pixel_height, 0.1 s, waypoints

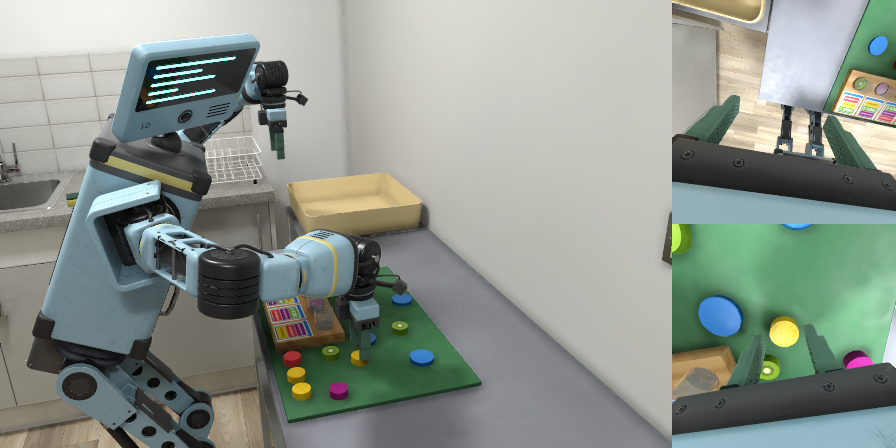R 22 672 1061, 0 100 0, 29 0 -96, 47. L -180 390 1637, 0 100 0, 25 0 -97, 100. Base. Camera 717, -1 35 94, 100 4 0

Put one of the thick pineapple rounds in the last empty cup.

R359354026500500500500 L276149327 B501499500
